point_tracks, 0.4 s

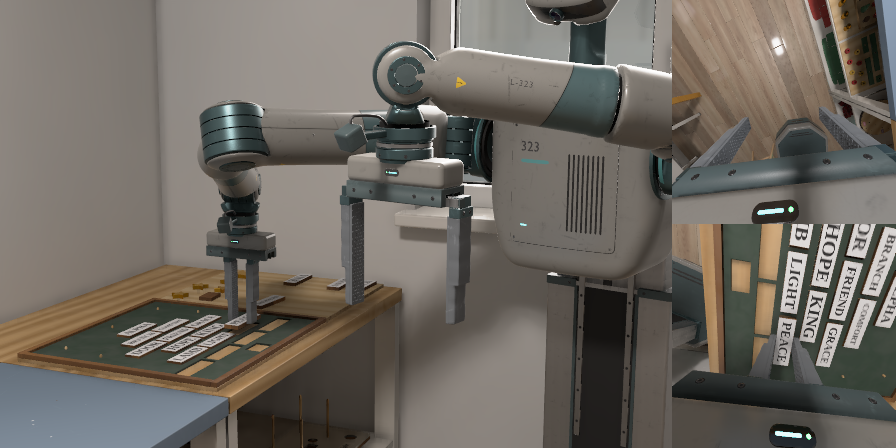R -182 178 2026, 0 98 18, -92 -7 40, 29. L 77 89 1189, 0 98 18, -78 -11 61, 128. Camera 572, 0 -98 -18
0: (240.3, 254.3, 2.004)
1: (252.6, 316.0, 2.016)
2: (230.3, 313.3, 2.036)
10: (403.1, 197.2, 1.167)
11: (351.1, 291.4, 1.234)
12: (457.7, 311.5, 1.143)

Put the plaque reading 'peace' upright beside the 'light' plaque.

0: (239.0, 258.2, 2.005)
1: (250.6, 319.5, 2.018)
2: (231.4, 317.4, 2.035)
10: (403.3, 197.4, 1.167)
11: (351.1, 291.5, 1.234)
12: (457.9, 311.7, 1.143)
